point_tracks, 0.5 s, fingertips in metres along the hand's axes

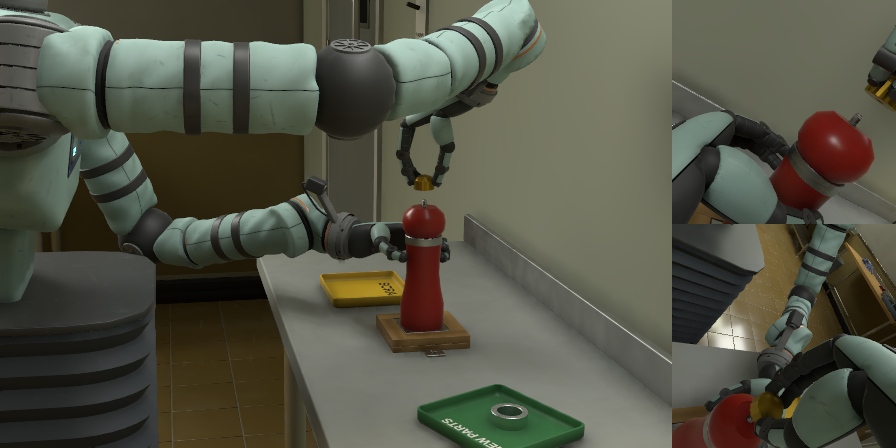R 111 -60 1197, 0 97 23, -81 -14 57, 17, tips 13 23 104, 21 54 106, 6 53 105. L 109 38 1228, 42 32 -85, -91 10 -41, 46, tips 13 -10 104, 20 -70 106, 5 -69 105. Base. Camera 428, 0 -97 -23
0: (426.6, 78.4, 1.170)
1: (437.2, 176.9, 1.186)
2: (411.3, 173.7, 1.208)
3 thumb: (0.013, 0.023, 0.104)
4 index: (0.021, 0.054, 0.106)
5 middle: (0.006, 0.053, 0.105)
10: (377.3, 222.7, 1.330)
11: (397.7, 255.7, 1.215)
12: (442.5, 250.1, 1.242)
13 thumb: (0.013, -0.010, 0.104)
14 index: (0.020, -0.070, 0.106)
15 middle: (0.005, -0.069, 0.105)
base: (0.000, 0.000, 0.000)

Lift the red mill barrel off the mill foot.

0: (412.2, 73.5, 1.141)
1: (415.9, 174.2, 1.159)
2: (404.6, 171.6, 1.177)
3 thumb: (0.015, 0.037, 0.100)
4 index: (0.019, 0.045, 0.103)
5 middle: (0.006, 0.049, 0.103)
10: (377.4, 222.8, 1.329)
11: (400.3, 255.5, 1.216)
12: (440.2, 250.6, 1.240)
13 thumb: (0.013, -0.011, 0.104)
14 index: (0.020, -0.060, 0.106)
15 middle: (0.005, -0.066, 0.105)
